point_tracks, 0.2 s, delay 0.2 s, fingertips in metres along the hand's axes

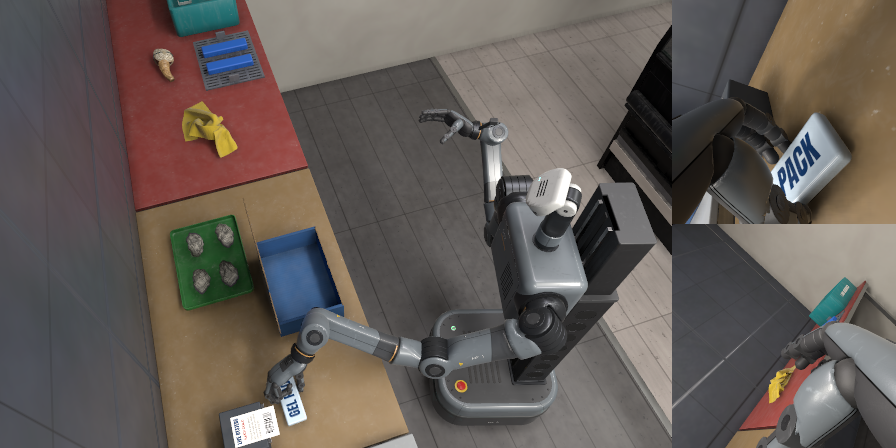R 329 -325 1845, -88 39 -28, -47 -81 35, 96, tips 17 -13 122, 29 106 123, 6 107 125, -18 107 121. L -135 462 1506, 11 85 52, 93 -27 24, 52, tips 16 -9 123, 26 -78 125, 6 -78 125, -13 -40 67. Base. Camera 2343, -2 -56 -83
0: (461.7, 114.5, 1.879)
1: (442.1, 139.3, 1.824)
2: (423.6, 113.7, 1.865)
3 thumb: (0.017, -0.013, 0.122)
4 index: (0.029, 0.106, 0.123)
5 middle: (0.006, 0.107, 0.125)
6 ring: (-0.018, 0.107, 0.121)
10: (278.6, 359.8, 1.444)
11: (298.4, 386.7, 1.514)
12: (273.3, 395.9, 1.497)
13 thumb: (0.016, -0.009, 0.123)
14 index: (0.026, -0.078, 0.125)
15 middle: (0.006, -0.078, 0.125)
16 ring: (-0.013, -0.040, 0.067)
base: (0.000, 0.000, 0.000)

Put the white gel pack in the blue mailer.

0: (461.7, 114.5, 1.878)
1: (442.1, 139.4, 1.824)
2: (423.6, 113.7, 1.865)
10: (278.9, 358.7, 1.439)
11: (295.6, 386.9, 1.508)
12: (276.6, 393.8, 1.495)
13 thumb: (0.018, -0.030, 0.122)
14 index: (0.025, -0.068, 0.124)
15 middle: (0.006, -0.070, 0.122)
16 ring: (-0.013, -0.040, 0.062)
